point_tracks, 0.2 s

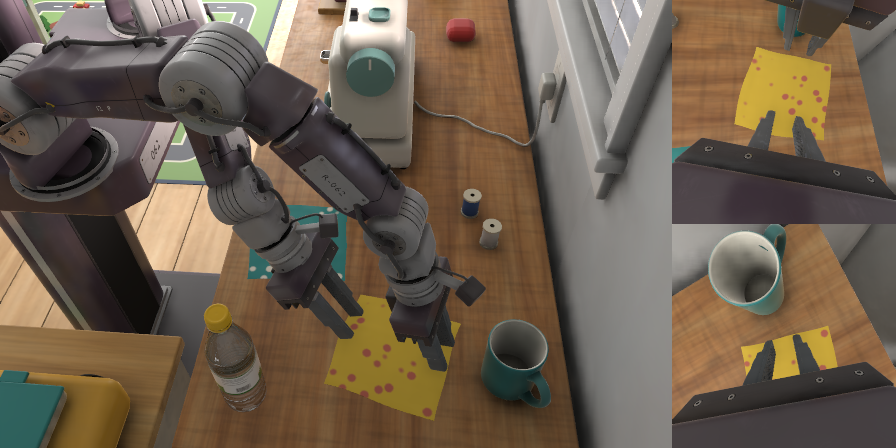R 150 181 856, 31 70 64, -37 71 -60, 30. L 18 144 898, 54 69 48, -37 71 -60, 30. Camera 823, -5 -66 -75
0: (421.8, 297.7, 0.779)
1: (444.7, 335.2, 0.871)
2: (435.4, 364.5, 0.841)
10: (302.1, 266.4, 0.840)
11: (341.0, 332.7, 0.882)
12: (353.1, 305.8, 0.913)

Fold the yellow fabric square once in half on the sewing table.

0: (421.9, 297.5, 0.779)
1: (444.7, 335.1, 0.871)
2: (435.3, 364.4, 0.842)
10: (301.8, 267.2, 0.839)
11: (341.1, 333.4, 0.882)
12: (353.3, 306.4, 0.911)
